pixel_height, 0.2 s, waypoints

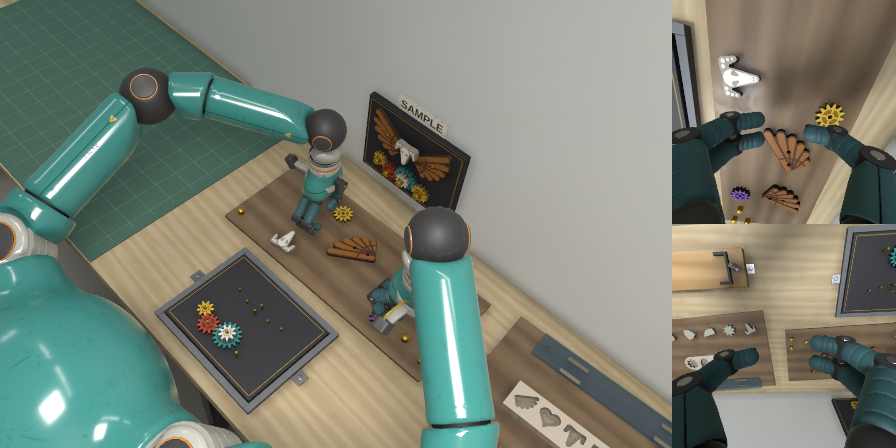R 140 824 441, 0 100 -1, -71 1 71, 50, tips 0 -34 131, 12 33 132, -12 33 132. L 14 1012 802, -1 100 -2, 60 2 80, 38, tips 0 28 129, 12 -27 131, -12 -27 131. Base. Camera 1074, 3 79 61, 100 -4 0

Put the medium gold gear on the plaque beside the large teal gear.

R410337250500500500501t500500500i500500500m500500500 L337207053501492499501t500500500i500499500m500500500 B500500500
